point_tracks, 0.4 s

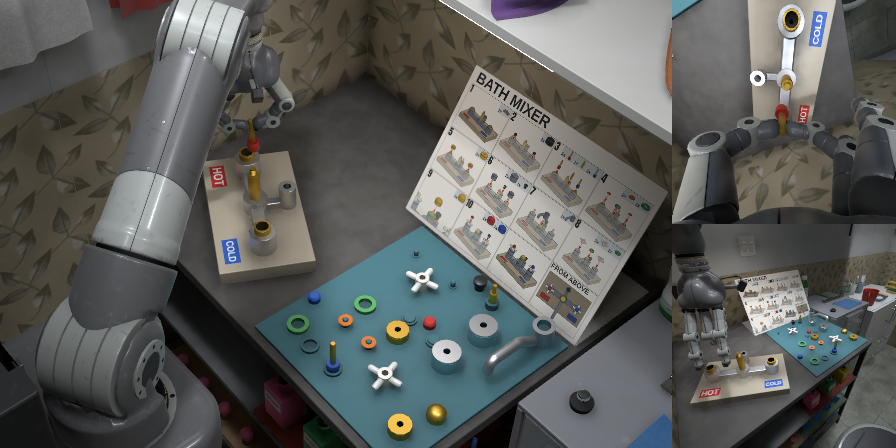R -151 -168 1804, -1 72 70, -98 15 -16, 5, tips 0 -17 158, 30 96 176, 0 11 160, -30 95 176. Base. Camera 1343, 0 -71 -71
0: (245.2, 71.1, 1.720)
1: (255.9, 126.1, 1.806)
2: (241.9, 128.0, 1.802)
3: (0.000, -0.017, 0.158)
4: (0.030, 0.096, 0.176)
5: (0.000, 0.011, 0.160)
6: (-0.030, 0.095, 0.176)
base: (0.000, 0.000, 0.000)

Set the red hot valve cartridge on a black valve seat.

0: (238.1, 66.9, 1.785)
1: (247.5, 120.0, 1.872)
2: (236.6, 121.5, 1.868)
3: (0.000, -0.012, 0.156)
5: (0.000, 0.004, 0.156)
